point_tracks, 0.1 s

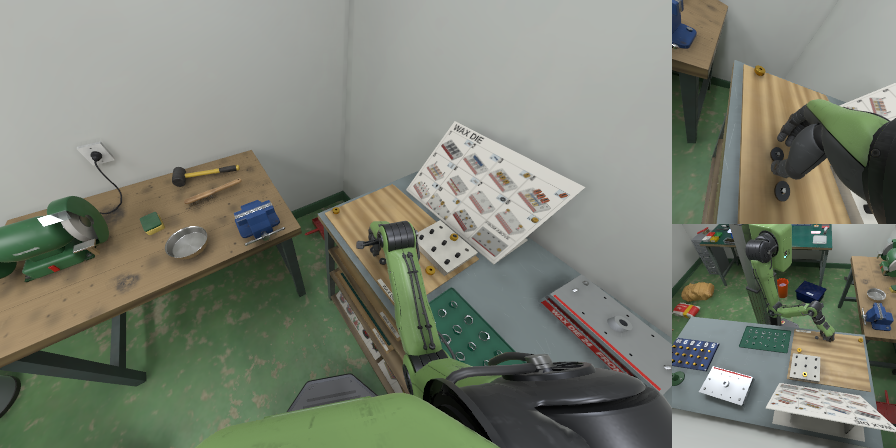R 125 74 731, 0 64 77, 1 -77 64, 32, tips 15 23 125, 23 70 126, 6 70 125, -10 40 66. Base. Camera 648, 0 -64 -77
0: (378.9, 222.0, 0.639)
1: (374.2, 252.5, 0.714)
2: (372.5, 239.2, 0.748)
3: (0.015, 0.023, 0.125)
4: (0.023, 0.070, 0.126)
5: (0.006, 0.070, 0.125)
6: (-0.010, 0.040, 0.066)
base: (0.000, 0.000, 0.000)

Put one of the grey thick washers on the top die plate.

0: (378.4, 224.5, 0.647)
1: (373.8, 254.3, 0.723)
2: (372.1, 241.1, 0.756)
3: (0.015, 0.023, 0.124)
4: (0.023, 0.069, 0.125)
6: (-0.010, 0.041, 0.066)
